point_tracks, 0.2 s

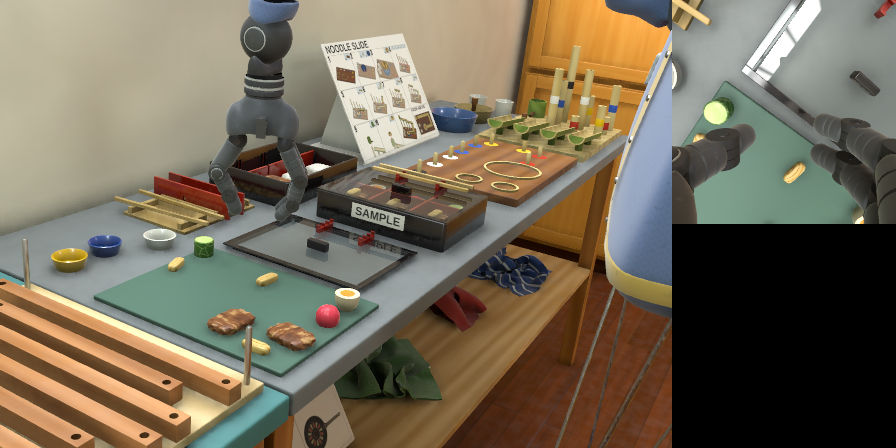R -123 -31 1254, -8 93 36, 100 6 6, 52, tips 0 -38 176, 15 36 178, -15 36 178. Camera 520, 8 -93 -35
0: (261.1, 130.5, 1.211)
1: (235.2, 202.3, 1.252)
2: (280.2, 205.0, 1.256)
3: (0.000, -0.038, 0.176)
4: (0.015, 0.036, 0.178)
5: (-0.015, 0.036, 0.178)

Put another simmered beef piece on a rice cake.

0: (254.2, 141.5, 1.148)
1: (227.8, 215.5, 1.194)
2: (274.1, 221.5, 1.186)
5: (-0.015, 0.037, 0.178)
